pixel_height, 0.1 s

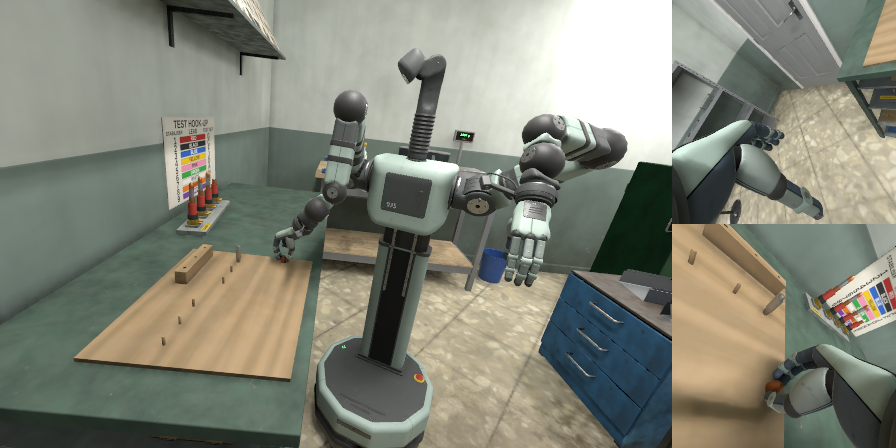R -114 429 842, 0 100 0, -86 0 51, 17, tips 13 25 104, 20 55 105, 6 55 105, -8 34 55. L 335 214 477, 0 100 0, 41 0 91, 81, tips 13 10 103, 18 -89 104, 3 -89 105, -11 -90 102. Base. Camera 455, 4 34 94, 99 -11 0

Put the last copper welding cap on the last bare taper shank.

R283257023500500500492t500504500i500495500m500496500r500500500 L509264242 B500500500
